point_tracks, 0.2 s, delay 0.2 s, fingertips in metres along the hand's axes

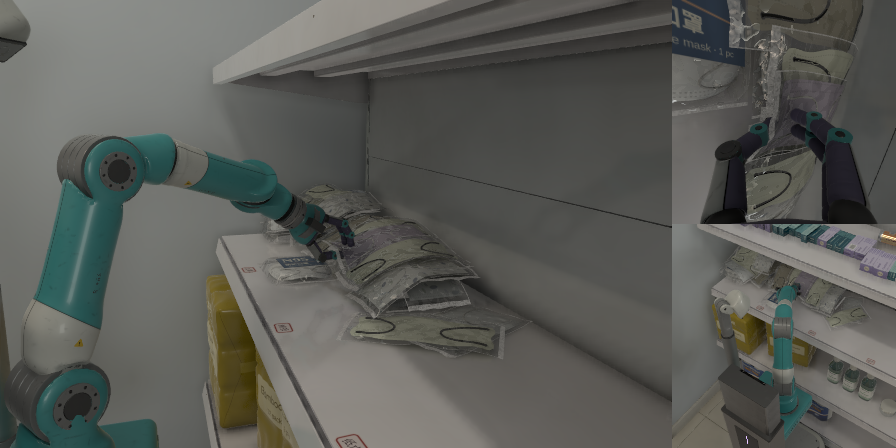R 12 44 1077, 67 47 57, 48 -87 16, 12, tips 0 -13 122, 10 13 123, -10 13 123. Camera 330, 1 -98 -20
0: (296.6, 216.0, 1.009)
1: (337.3, 253.7, 1.075)
2: (345.4, 238.9, 1.080)
3 thumb: (0.000, -0.013, 0.122)
4 index: (0.010, 0.013, 0.123)
5 middle: (-0.010, 0.013, 0.123)

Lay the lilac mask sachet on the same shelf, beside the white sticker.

0: (296.6, 216.0, 1.009)
1: (338.8, 250.9, 1.076)
2: (343.8, 241.7, 1.079)
3 thumb: (0.000, -0.006, 0.122)
4 index: (0.010, 0.006, 0.123)
5 middle: (-0.010, 0.006, 0.123)
